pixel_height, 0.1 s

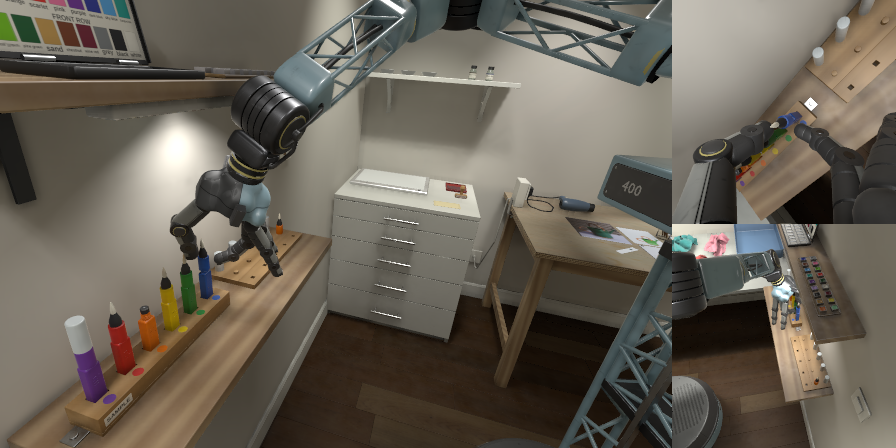R -207 310 538, -43 89 13, 85 36 38, 27, tips 0 -27 176, 30 125 157, 0 24 178, -30 125 157. Base. Camera 443, 3 41 91, 100 -7 0

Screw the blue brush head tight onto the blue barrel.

R204254122500500500499t500501500i500500500m500499500r500500500 B500500500
